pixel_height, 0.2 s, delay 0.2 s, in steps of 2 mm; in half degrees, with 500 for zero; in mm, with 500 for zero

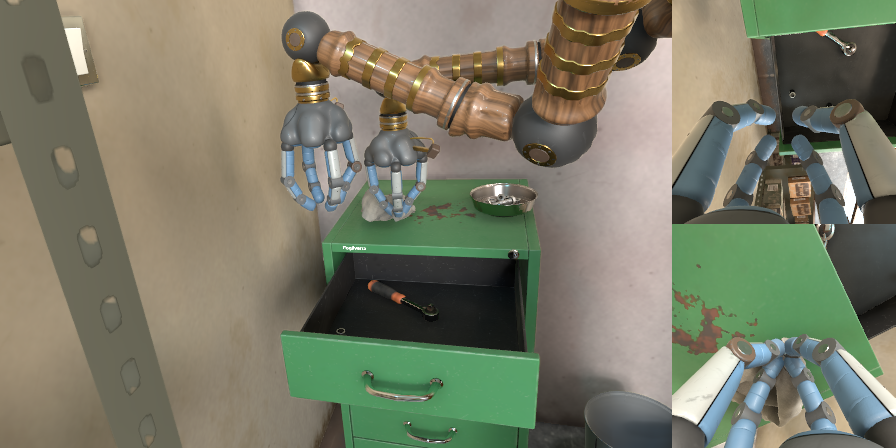R 103 401 1054, 0 100 0, -99 0 10, 5, tips 0 -11 179, 13 0 180, -1 13 180, -14 1 179. L -51 303 879, 0 100 0, 92 0 40, 36, tips 0 28 179, 27 0 179, 0 -28 179, -28 0 179. Camera 1297, -4 38 93, 100 10 0

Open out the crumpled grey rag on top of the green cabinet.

R396197458500497500495t500518489i474500483m501473483r525500484 L323197497500500500501i500500500m500500500r500500500
